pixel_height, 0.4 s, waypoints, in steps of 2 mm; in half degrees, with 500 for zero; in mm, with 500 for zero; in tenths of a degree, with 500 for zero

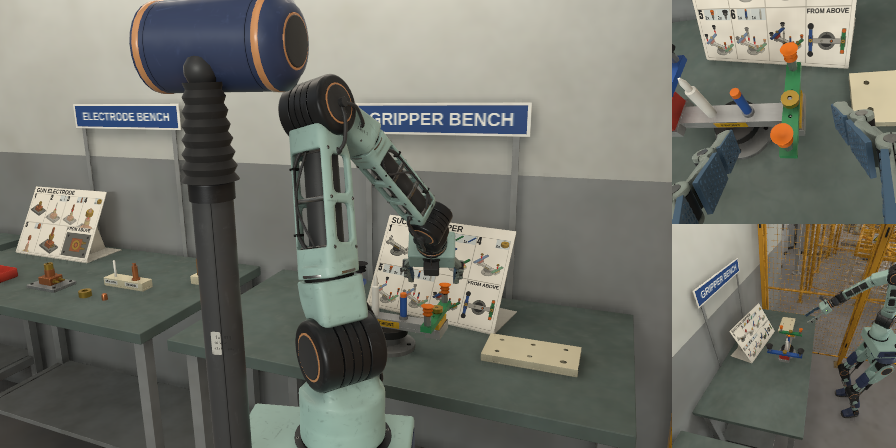R 212 469 1309, 14 65 75, 98 0 -19, 90. Base. Camera 1581, -1 25 97, 100 3 0

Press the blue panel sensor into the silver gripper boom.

R447273566500500500500 B500500500
